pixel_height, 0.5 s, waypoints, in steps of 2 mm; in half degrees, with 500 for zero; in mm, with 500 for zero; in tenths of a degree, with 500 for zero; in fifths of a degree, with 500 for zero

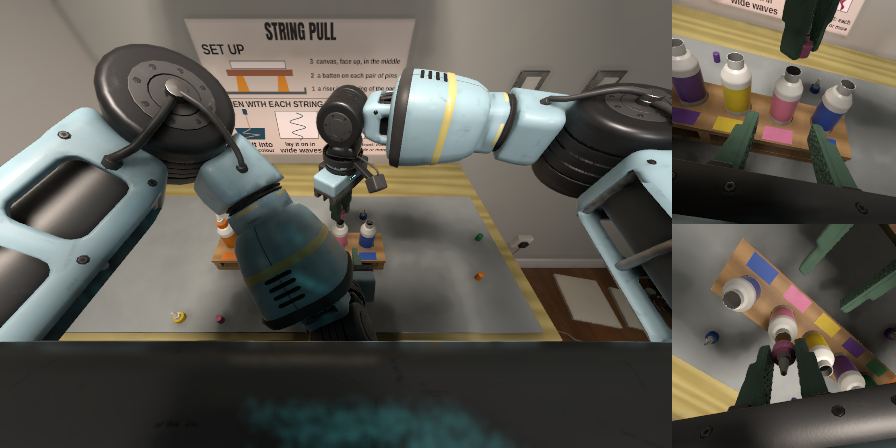R 10 366 340, -1 100 -1, -60 -1 -80, 23. L 9 417 259, -1 45 89, 100 1 0, 51. Base. Head 0 50. Camera 1408, 0 77 64, 100 0 0

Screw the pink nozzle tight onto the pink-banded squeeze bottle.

R340210521500502500495 L339254485500500500500 B501500500 E497499
